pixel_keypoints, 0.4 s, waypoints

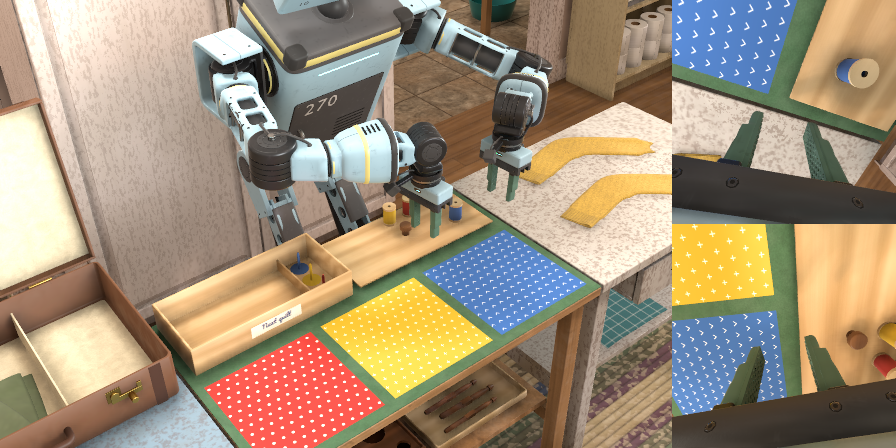R 192 5 1869, 6 80 60, -68 -41 61, 45. L 380 -77 1995, 0 82 58, -66 -43 62, 45. Base. Camera 2047, -5 -80 -60

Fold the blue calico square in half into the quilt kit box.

R593450498603529497584508499 L667400480654457483674476481 B500500500
